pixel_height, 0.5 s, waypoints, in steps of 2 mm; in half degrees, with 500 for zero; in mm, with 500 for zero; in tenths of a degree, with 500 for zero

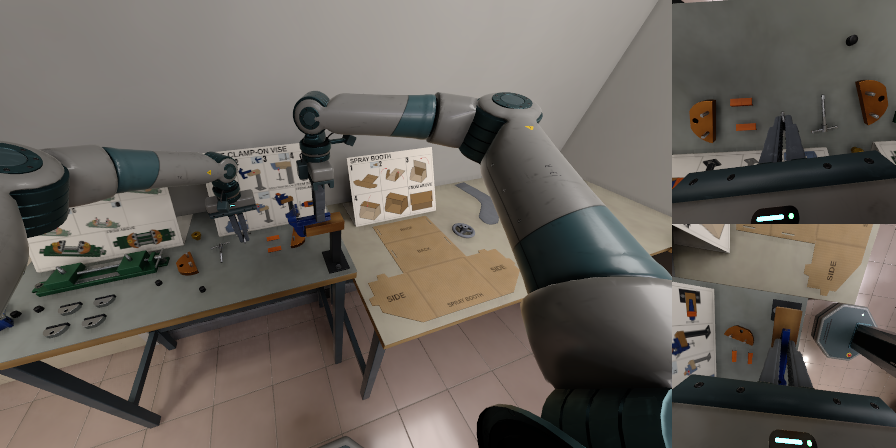R -46 379 494, 0 100 0, 30 0 -96, 12. L -309 522 557, -3 100 5, -92 0 -38, 6. Base. Camera 1484, 0 64 77, 100 0 0

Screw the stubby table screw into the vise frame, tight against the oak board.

R318215551499500500488 L242233489499499499494 B500500500
